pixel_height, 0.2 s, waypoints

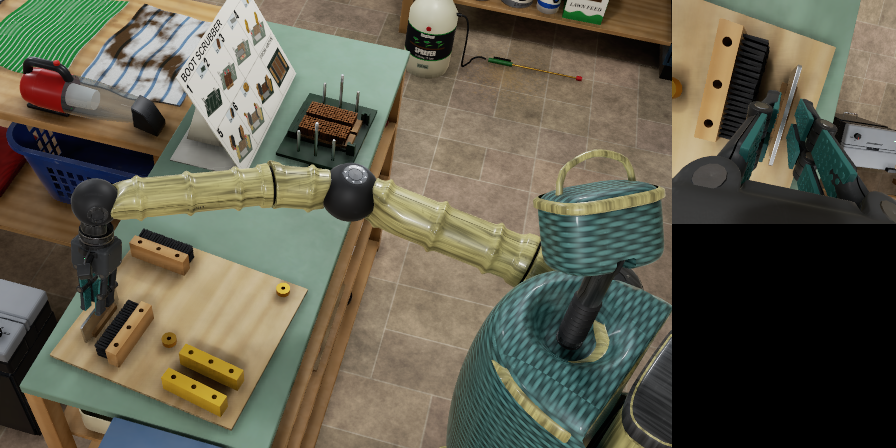R -399 1335 968, -10 97 -23, -93 0 37, 19. Camera 1417, 4 75 66, 100 -5 0

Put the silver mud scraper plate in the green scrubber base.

R097300073499500500500
